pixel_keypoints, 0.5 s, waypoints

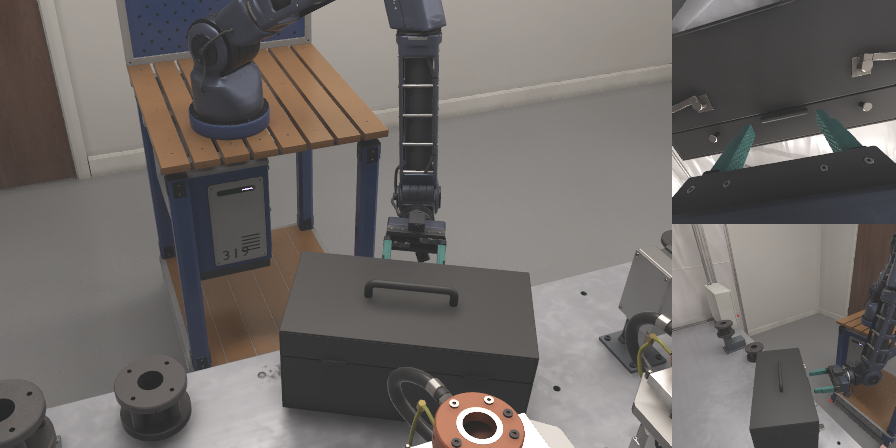R 140 81 1346, -14 62 -78, 99 9 -11, 86. Camera 982, 1 -81 -58

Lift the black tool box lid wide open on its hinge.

R579512490548571489602578490
